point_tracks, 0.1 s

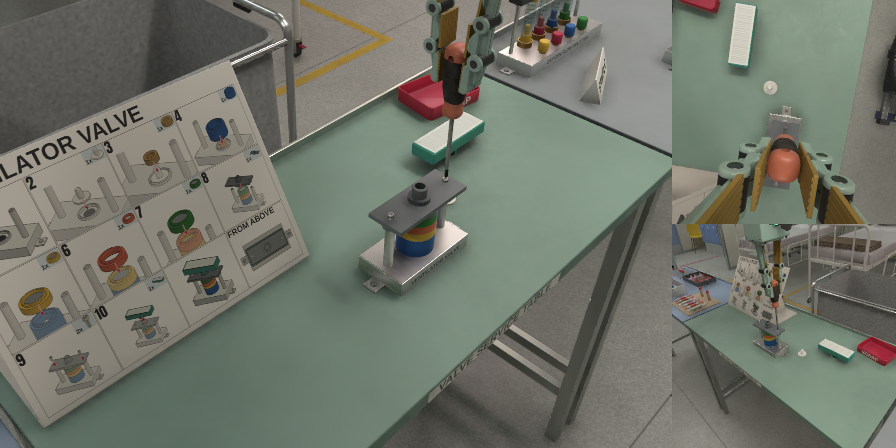R 153 -198 906, 0 75 66, 72 45 -52, 31. Camera 736, 0 -75 -66
0: (467.8, -28.7, 0.827)
1: (440.2, 58.4, 0.919)
2: (472.9, 72.1, 0.892)

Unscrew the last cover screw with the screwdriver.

0: (467.2, -22.3, 0.831)
1: (449.0, 68.1, 0.914)
2: (462.7, 73.0, 0.905)
